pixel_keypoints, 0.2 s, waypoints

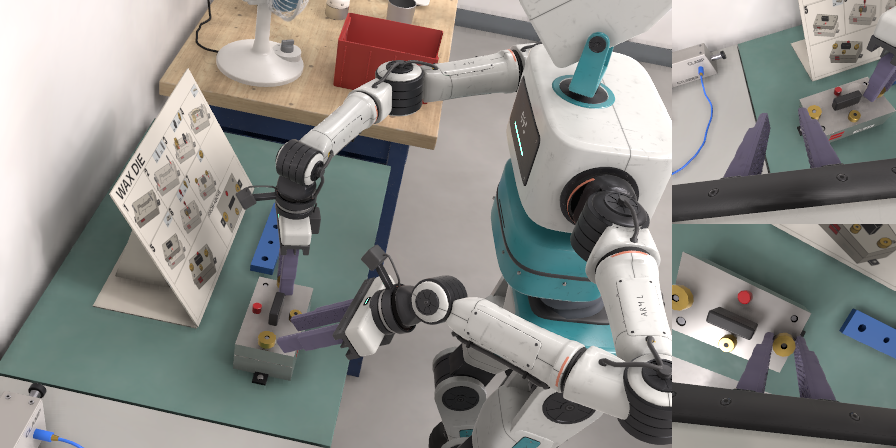R -90 101 1559, -12 77 63, -12 -64 76, 29. L -63 166 1335, -79 25 57, 37 -55 75, 40. Base. Camera 1150, 13 -77 -63

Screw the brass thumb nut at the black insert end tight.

R455506500447588508451578493 L520639500 B500500500
